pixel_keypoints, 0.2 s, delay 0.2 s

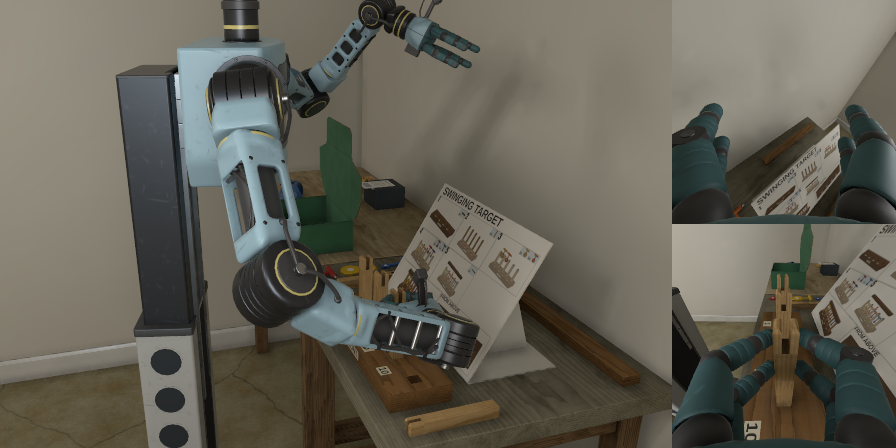R 115 154 1144, -27 -9 96, 96 -12 26, 15, tips 18 -14 130, 19 17 130, -19 16 131, -19 -15 130. L 274 -361 1330, 82 52 -24, -40 22 -89, 112, tips 19 66 131, 19 -66 131, -19 -66 131, -19 66 131. Base. Camera 669, 0 -94 -33

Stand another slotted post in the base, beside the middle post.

R588647500550626499571621501t500496500i500503500m500504500r500497500 L578211500 B500500500
